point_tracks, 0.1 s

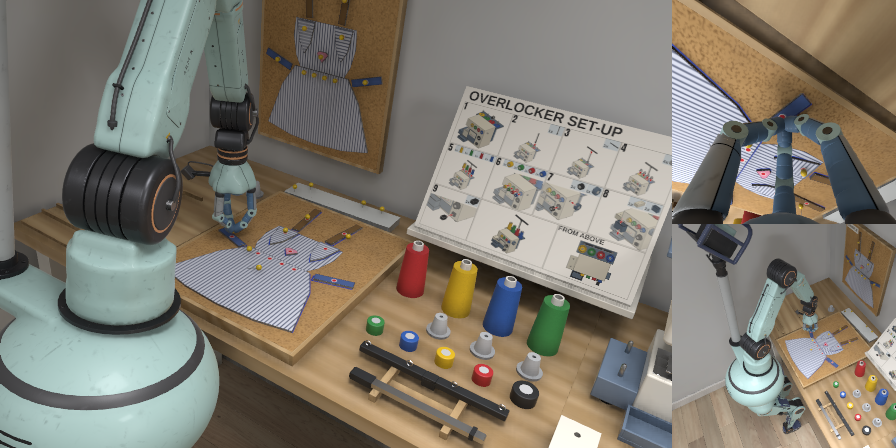R -218 5 1256, -8 88 46, 52 -36 78, 0, tips 0 -6 143, 5 4 145, -6 4 145. Base. Camera 668, 9 -87 -49
0: (231.5, 172.7, 1.201)
1: (228.3, 227.1, 1.248)
2: (234.4, 223.7, 1.264)
3: (0.000, -0.006, 0.143)
4: (0.005, 0.004, 0.145)
5: (-0.006, 0.004, 0.145)
base: (0.000, 0.000, 0.000)

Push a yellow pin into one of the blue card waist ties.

0: (231.8, 175.4, 1.202)
1: (226.4, 230.6, 1.245)
2: (236.6, 224.9, 1.271)
3: (0.000, 0.007, 0.136)
4: (-0.016, -0.009, 0.127)
5: (0.016, -0.010, 0.127)
